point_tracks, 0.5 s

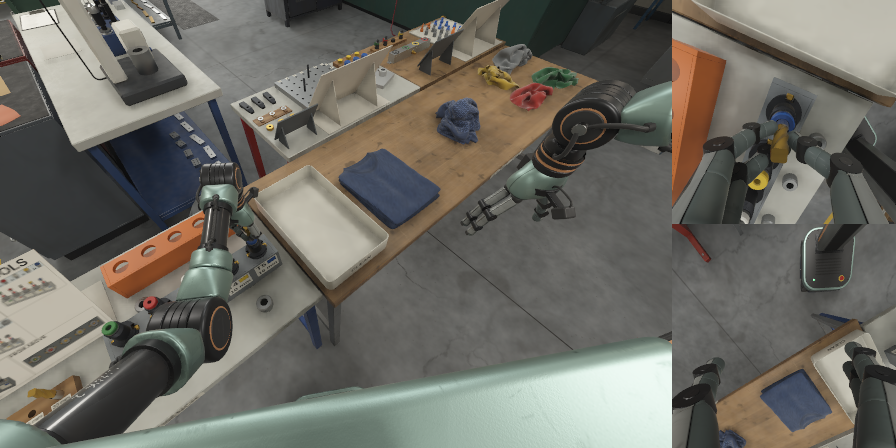R 336 -8 559, 0 57 82, -99 13 -9, 126, tips 0 -75 146, 12 74 147, -12 74 147. L -252 32 805, -2 55 83, 86 43 -26, 0, tips 0 10 145, 12 -15 147, -12 0 143. Base. Camera 875, 0 -57 -82
0: (539.6, 176.5, 0.460)
1: (537.3, 214.5, 0.565)
2: (468.9, 223.8, 0.552)
3: (0.000, -0.075, 0.146)
4: (0.012, 0.074, 0.147)
5: (-0.012, 0.074, 0.147)
10: (235.7, 209.3, 0.705)
11: (250.1, 235.5, 0.802)
12: (244.5, 232.4, 0.807)
13: (0.000, 0.010, 0.145)
14: (0.012, -0.015, 0.147)
15: (-0.012, 0.000, 0.143)
base: (0.000, 0.000, 0.000)

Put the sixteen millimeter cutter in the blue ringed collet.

0: (539.7, 176.5, 0.460)
1: (537.4, 214.6, 0.565)
2: (469.0, 223.9, 0.552)
10: (236.8, 211.6, 0.713)
11: (250.8, 237.3, 0.810)
12: (245.5, 234.2, 0.816)
13: (0.000, 0.001, 0.142)
14: (0.012, 0.001, 0.140)
15: (-0.012, 0.002, 0.142)
